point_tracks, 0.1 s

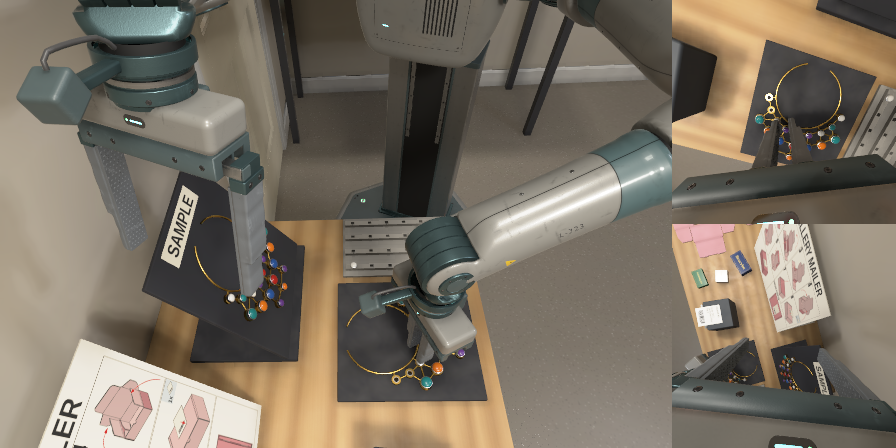R -142 31 423, -5 78 63, -92 -29 28, 128. L 132 194 684, 5 62 79, -42 -70 58, 17. Base. Camera 697, -5 -61 -79
0: (165.0, 145.0, 0.348)
1: (254.7, 279.2, 0.402)
2: (129.4, 232.3, 0.444)
10: (428.1, 311.9, 0.590)
11: (412.9, 336.4, 0.695)
12: (425.5, 356.9, 0.674)
base: (0.000, 0.000, 0.000)

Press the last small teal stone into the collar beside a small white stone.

0: (165.0, 145.0, 0.348)
1: (254.6, 279.2, 0.403)
2: (129.4, 232.2, 0.444)
10: (433.5, 279.1, 0.614)
11: (418.2, 307.5, 0.719)
12: (430.1, 326.6, 0.697)
